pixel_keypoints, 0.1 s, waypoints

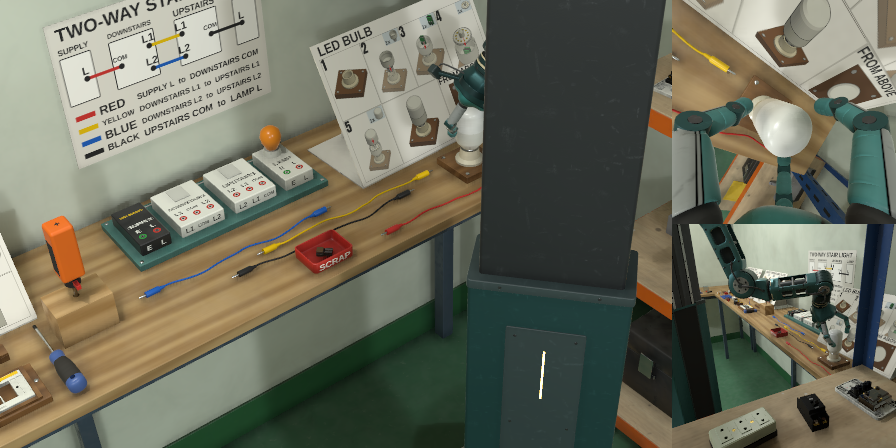R 269 -214 2099, -6 43 90, 73 -60 33, 81, tips 0 -49 152, 42 24 152, -43 25 152. Base. Camera 1240, -6 -79 -61

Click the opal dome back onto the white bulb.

R644286497614359497651312498t500495500i505502501m498501500 B500500500
